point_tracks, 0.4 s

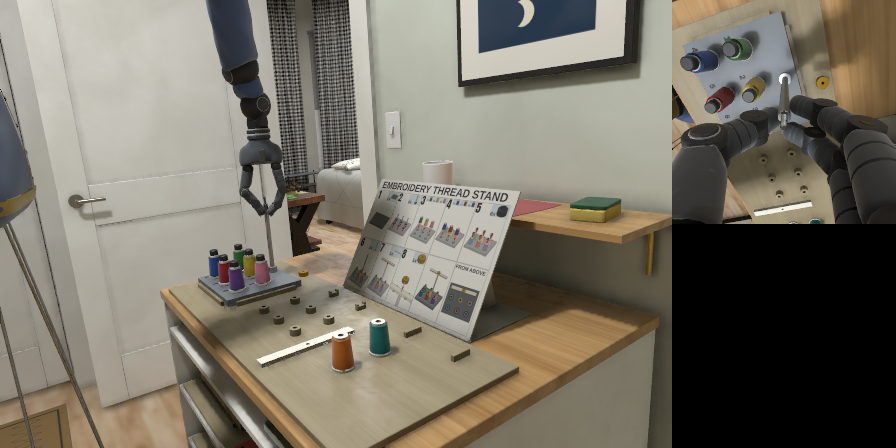R -186 -44 1244, 7 98 20, 97 -11 21, 4, tips 0 -14 177, 15 15 179, -15 10 178. Camera 422, -8 -97 -21
0: (260.5, 161.0, 1.219)
1: (260.7, 206.8, 1.241)
2: (269.6, 205.9, 1.246)
3: (0.000, -0.014, 0.177)
4: (0.015, 0.015, 0.179)
5: (-0.015, 0.010, 0.178)

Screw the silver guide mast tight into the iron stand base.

0: (258.0, 161.2, 1.221)
1: (260.0, 206.4, 1.250)
2: (265.9, 206.6, 1.241)
3: (0.000, 0.012, 0.164)
4: (0.015, -0.006, 0.170)
5: (-0.015, -0.007, 0.170)
